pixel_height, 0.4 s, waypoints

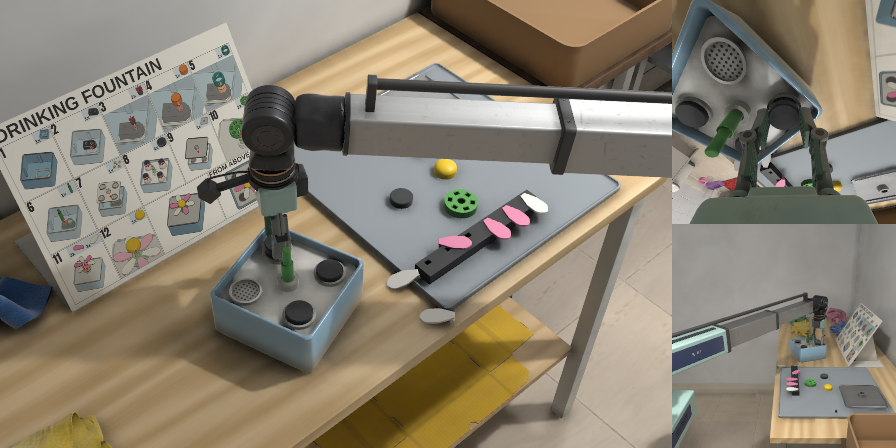R -84 1006 930, 0 100 0, -28 0 96, 37. Base. Camera 1109, 0 72 69, 100 0 0

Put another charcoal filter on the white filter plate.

R276242093499499500497 B500500500
